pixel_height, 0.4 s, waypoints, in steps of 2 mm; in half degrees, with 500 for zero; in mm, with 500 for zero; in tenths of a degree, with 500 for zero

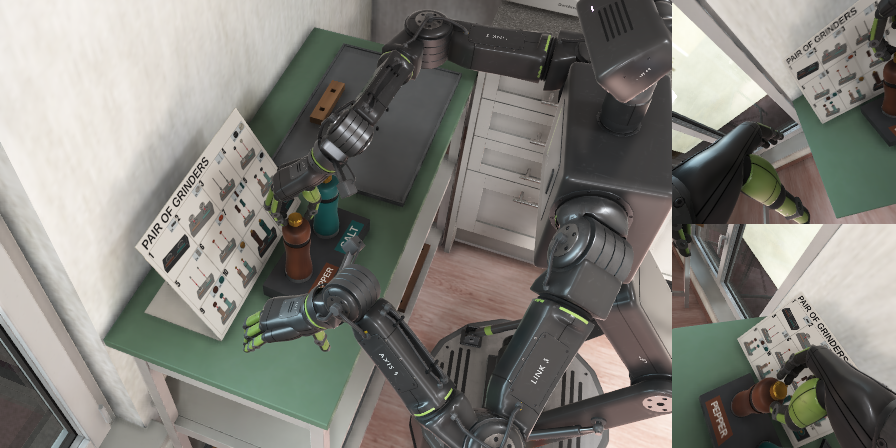R -78 1086 879, 0 100 2, -99 1 -12, 32, tips 15 24 124, 24 70 125, 7 70 125, -10 41 62, -22 39 56. L -77 1060 600, 0 100 0, 97 0 -23, 96, tips 15 12 123, 21 -106 124, 4 -106 125, -13 -107 122, -28 -104 102. Base. Camera 2085, 0 78 62, 100 0 0

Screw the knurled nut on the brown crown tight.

R294215499500420499501t500500500i501499500m500500500r500500503l500500502 L289337512500500500500 B500501500
